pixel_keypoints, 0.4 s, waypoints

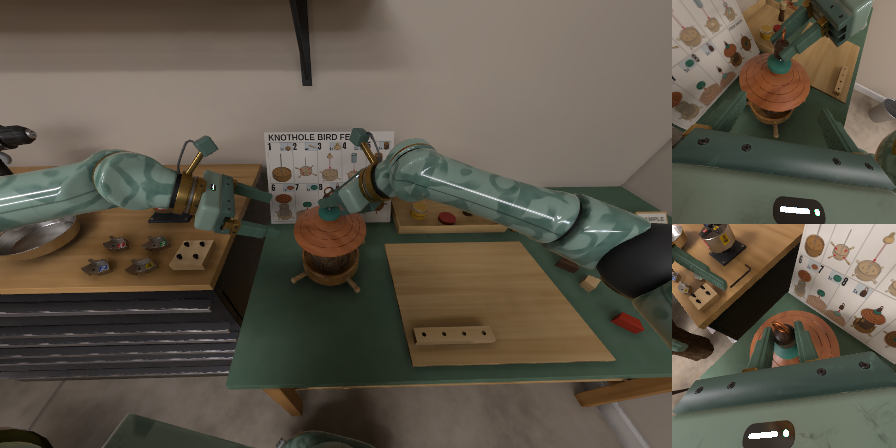R -14 -56 495, -63 12 76, 59 -57 58, 28. L -132 -21 442, 77 20 60, 34 67 -66, 100. Base. Camera 554, 0 -72 -70

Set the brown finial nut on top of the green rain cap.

R532441507489464522494458490 L364458500437515500429457500 B500500500
